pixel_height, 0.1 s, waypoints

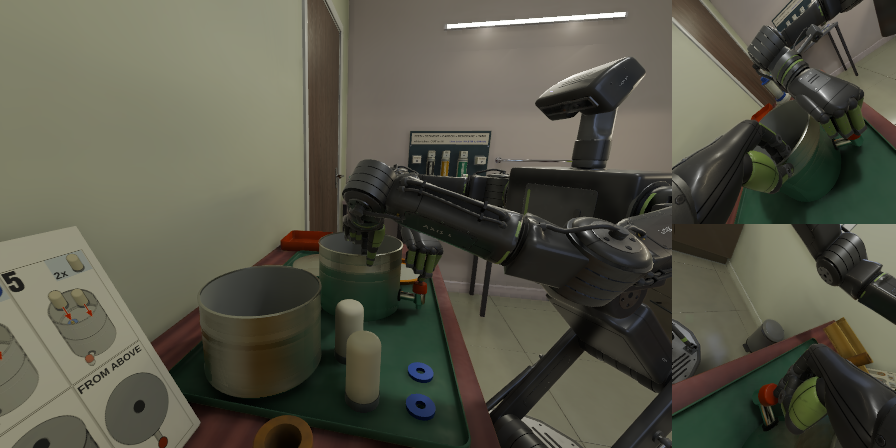R 193 272 621, -10 99 -4, 30 -1 -95, 0, tips 21 44 80, 19 38 120, 6 44 75, -10 40 67, -22 39 60. L 71 209 584, 1 97 26, -5 26 -96, 0, tips 16 -41 123, 24 -54 125, 6 -53 122, -10 -43 56, -22 -42 51. Base. Camera 359, 0 23 97, 100 -1 0

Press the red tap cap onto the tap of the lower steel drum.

R419287067502501499500t500500500i499504502m500500500r500500500l500500500 L368260145499500499501t500468483i495523488m499514492r501500500l501501501 B500500500
